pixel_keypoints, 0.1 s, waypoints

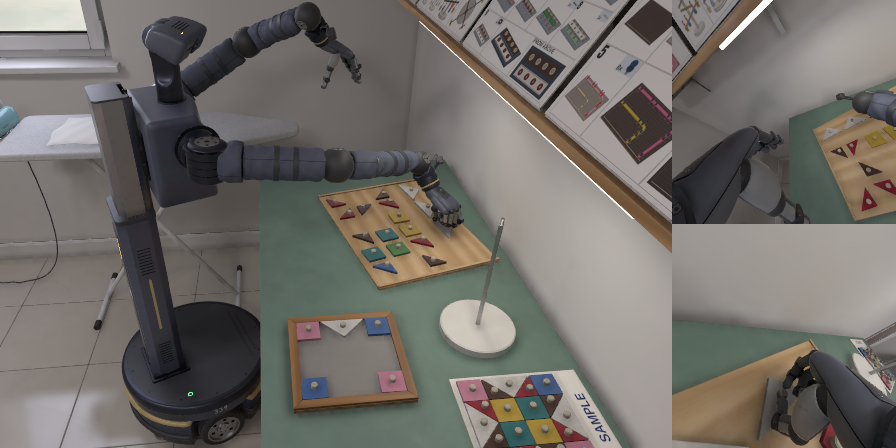R 341 7 1624, 1 85 53, 78 32 -53, 5, tips 17 32 107, 18 61 108, 7 43 74, -10 40 66, -22 39 59. L 16 -427 1576, -2 83 56, -87 26 -42, 96, tips 15 12 123, 21 -106 124, 4 -106 125, -13 -107 122, -28 -104 102. Base. Camera 1740, 2 -83 -56

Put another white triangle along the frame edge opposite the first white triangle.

R612453502605502500610505503t500501500i500494500m500500500l500500500 L506227500
